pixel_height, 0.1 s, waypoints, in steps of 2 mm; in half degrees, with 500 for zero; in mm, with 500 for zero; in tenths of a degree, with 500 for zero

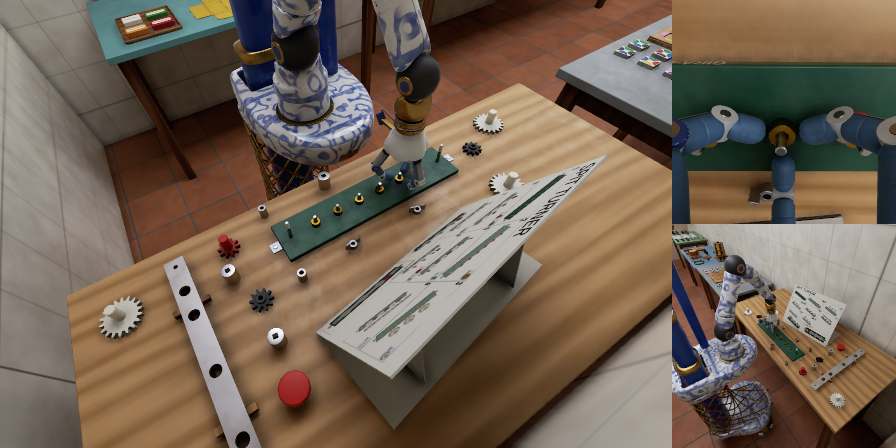R 126 561 513, 0 100 0, 100 0 3, 28, tips 0 -24 132, 19 10 132, -18 10 133. Base. Camera 1423, -4 82 57, 100 5 0

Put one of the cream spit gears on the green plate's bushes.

R405167444500500500512t500495500i505504500m495503500 B500500500
